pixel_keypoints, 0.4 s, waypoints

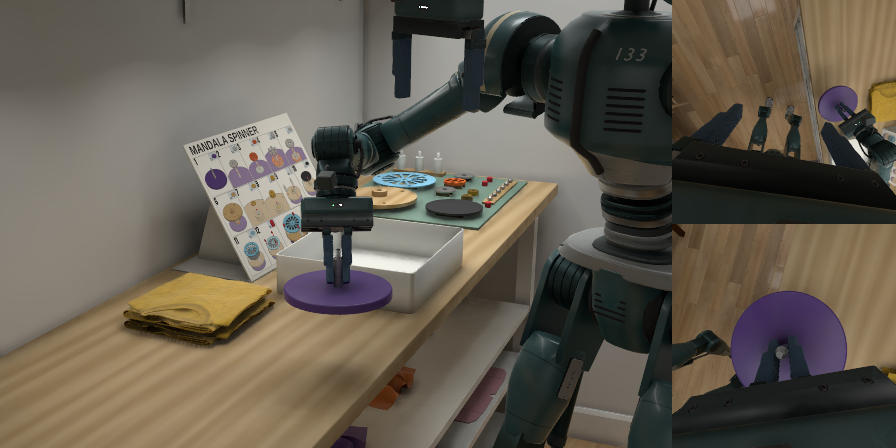R 3 80 1558, 2 98 -19, -100 1 -6, 14. L 123 -161 1247, 0 96 28, -63 -22 75, 110. Base. Camera 668, 0 -96 -28

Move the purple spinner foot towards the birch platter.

R500455501509567500495567500 L603156502565294501638312502 B448467493
